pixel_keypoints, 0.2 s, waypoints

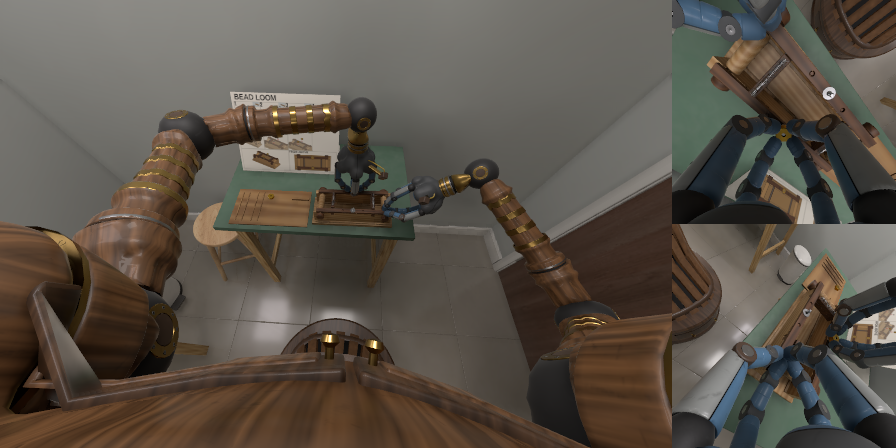R 181 -51 774, -76 30 57, 5 -85 52, 7, tips 0 -14 178, 11 -1 178, 2 13 179, -7 1 173. L 64 -132 816, 0 52 85, -3 85 -52, 18, tips 0 19 178, 19 -1 178, -1 -19 178, -19 0 178. Base. Camera 726, 0 -52 -85

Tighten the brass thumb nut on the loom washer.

R584457502550480505550474499t500503499i497501498m500496498r494500504 L519408500516448506518442495t500485492i479500487m500523487r521500487 B500500500
